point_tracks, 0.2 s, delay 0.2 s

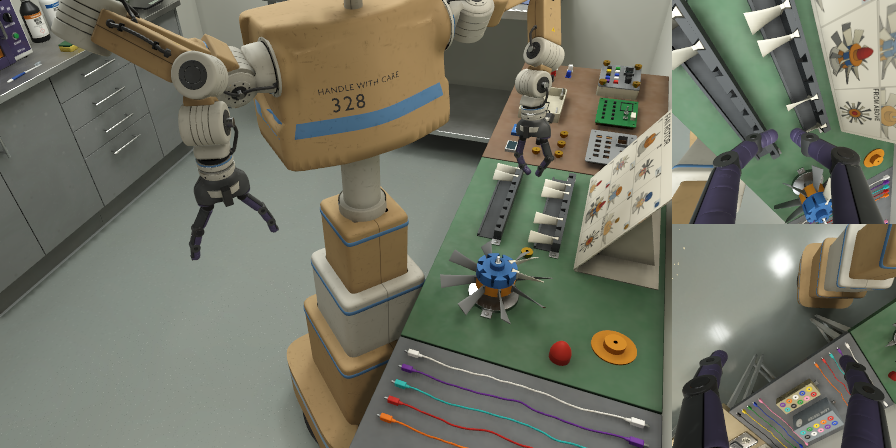R -182 27 1003, 8 77 64, 90 -32 28, 126, tips 0 -74 146, 0 74 147. L 530 -144 1496, 15 89 43, 66 24 -72, 13, tips 0 15 146, 0 -15 147. Base. Camera 1809, -8 -77 -63
0: (220.2, 183.8, 0.926)
1: (194.5, 251.7, 0.982)
2: (271.9, 224.7, 1.023)
3: (0.000, -0.074, 0.146)
4: (0.000, 0.074, 0.147)
10: (532.2, 126.4, 1.444)
11: (537.9, 170.5, 1.484)
12: (526.6, 168.4, 1.508)
13: (0.000, 0.015, 0.146)
14: (0.000, -0.015, 0.147)
base: (0.000, 0.000, 0.000)

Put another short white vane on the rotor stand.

0: (220.1, 183.8, 0.927)
1: (194.5, 251.7, 0.982)
2: (271.8, 224.8, 1.024)
10: (530.1, 115.5, 1.545)
11: (525.0, 158.6, 1.581)
12: (519.9, 154.8, 1.611)
